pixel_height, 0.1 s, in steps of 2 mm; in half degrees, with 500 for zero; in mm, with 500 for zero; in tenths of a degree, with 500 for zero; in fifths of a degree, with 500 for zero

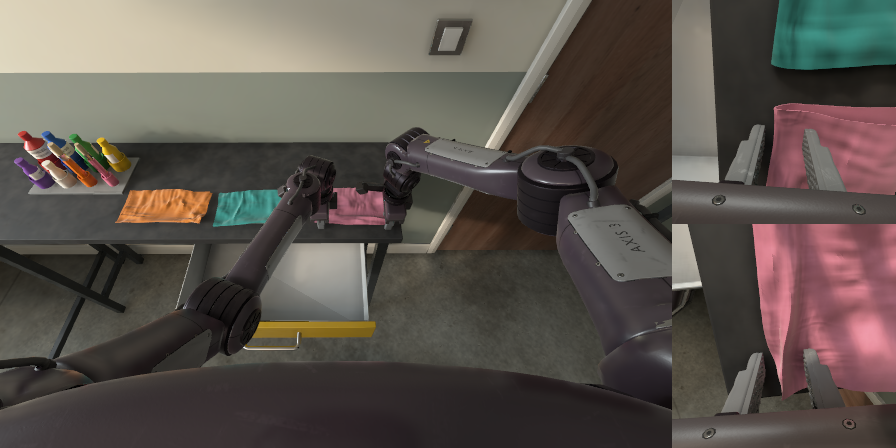R 149 705 464, 0 100 6, 0 -6 100, 34. L -41 705 466, 0 100 6, 0 -6 100, 33. Base. Head 0 57. Camera 1569, 0 84 54, 100 0 0

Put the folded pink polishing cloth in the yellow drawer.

R387218431500500500492 L321219430500500500493 B500500500 E500500
